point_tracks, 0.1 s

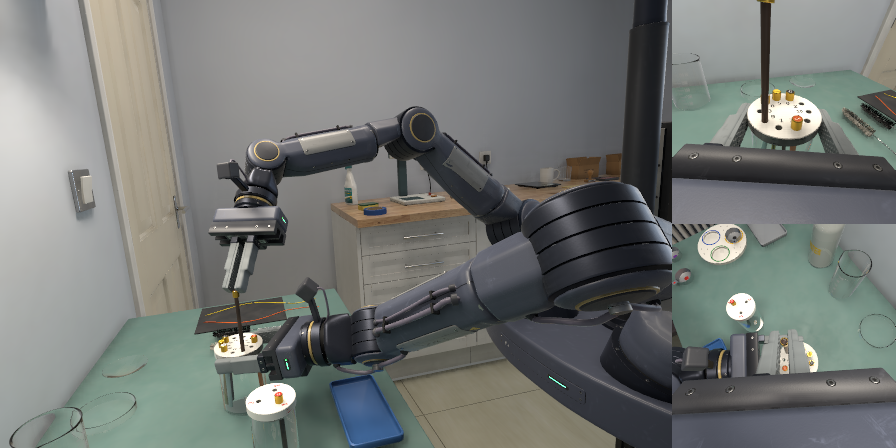R -148 87 579, -10 86 -50, -97 3 25, 9. L -155 201 620, -95 19 26, 22 -20 96, 74. Camera 391, -8 -98 -19
0: (251.8, 213.2, 0.638)
1: (243.5, 282.5, 0.575)
2: (225.9, 282.3, 0.582)
10: (307.2, 342.3, 0.589)
11: (249.4, 336.4, 0.665)
12: (221.6, 366.9, 0.574)

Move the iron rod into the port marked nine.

0: (251.7, 213.3, 0.639)
1: (240.8, 282.5, 0.577)
2: (228.5, 282.4, 0.582)
10: (307.8, 345.0, 0.589)
11: (249.0, 340.9, 0.661)
12: (224.3, 368.7, 0.580)
